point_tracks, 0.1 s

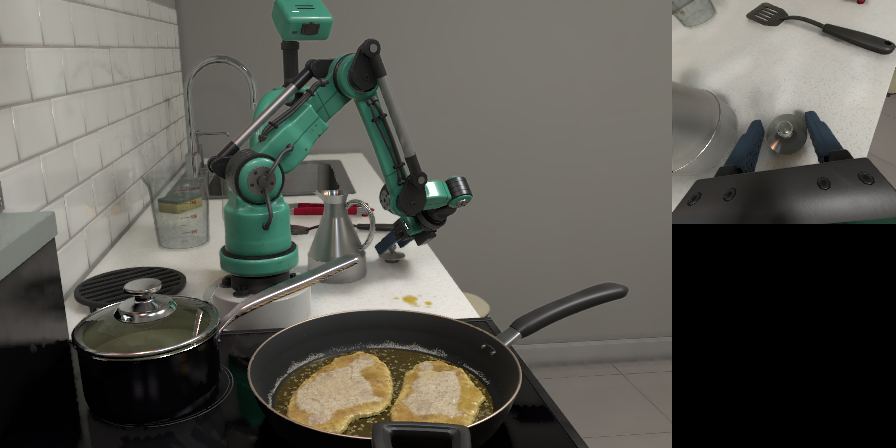R 101 35 1156, -51 48 72, 73 -19 65, 45. Camera 368, -2 -96 -26
0: (433.0, 209.4, 1.071)
1: (379.2, 246.8, 1.135)
2: (404.0, 239.0, 1.178)

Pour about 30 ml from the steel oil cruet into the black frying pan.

0: (432.8, 200.7, 1.066)
1: (372.8, 241.1, 1.120)
2: (409.4, 230.1, 1.183)
